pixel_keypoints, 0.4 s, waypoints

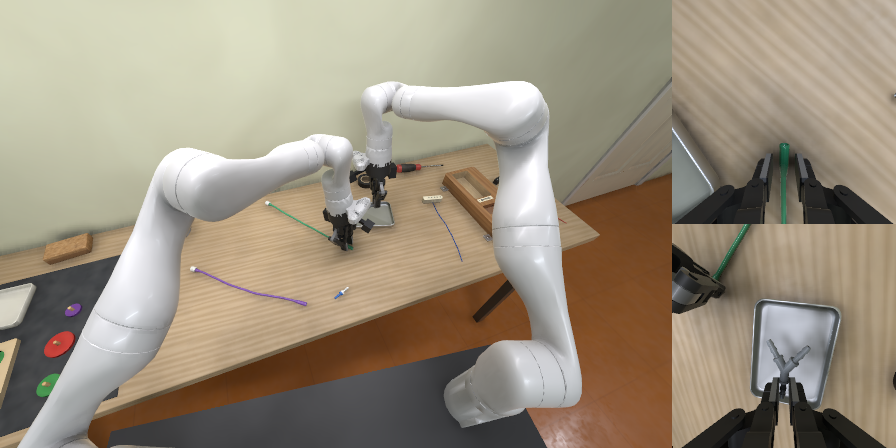R 131 -78 890, 6 76 65, -16 -64 76, 10. L 32 53 841, 15 71 69, -52 65 -55, 24. Camera 702, 0 -65 -76

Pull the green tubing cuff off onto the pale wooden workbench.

R541413501541465505538461497 L504480498
